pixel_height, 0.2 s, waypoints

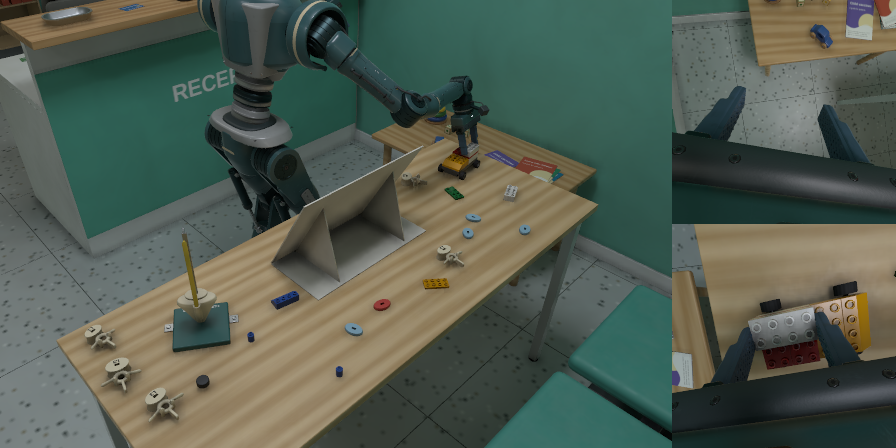R 446 929 1693, 24 95 -19, -63 1 -78, 62. L 22 702 2301, 49 85 20, 39 -1 -92, 78. Base. Camera 1006, 0 59 80, 100 0 0

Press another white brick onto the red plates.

R468146076499500501490 L341020305 B500500500
